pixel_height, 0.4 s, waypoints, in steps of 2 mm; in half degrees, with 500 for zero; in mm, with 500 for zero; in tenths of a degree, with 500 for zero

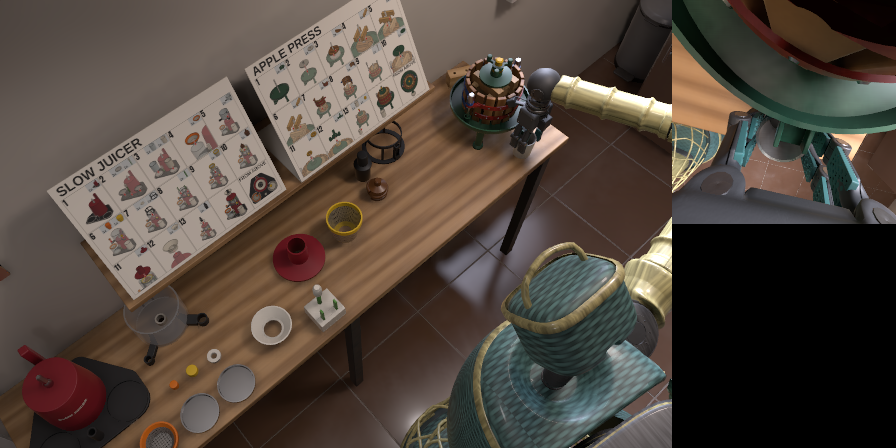R 482 1499 1132, 0 100 -1, 77 0 64, 56. Base. Camera 2323, -5 87 50, 100 5 0

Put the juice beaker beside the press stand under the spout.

R525138412501500500518
